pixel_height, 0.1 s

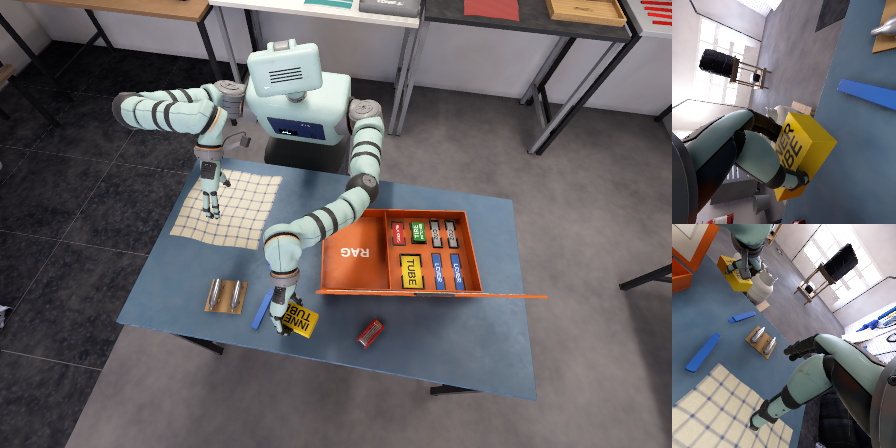R -283 689 458, 0 100 0, -17 0 -99, 81, tips 13 -10 103, 18 89 104, 3 90 105. L -89 783 183, 37 91 -17, 41 0 91, 50, tips 13 -8 104, 17 -70 105, 3 -70 105. Base. Camera 879, 2 87 49, 100 -2 0

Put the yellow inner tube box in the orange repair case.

R221198190 L284305118501508499485t501479497i500514498m500507499 B500500500
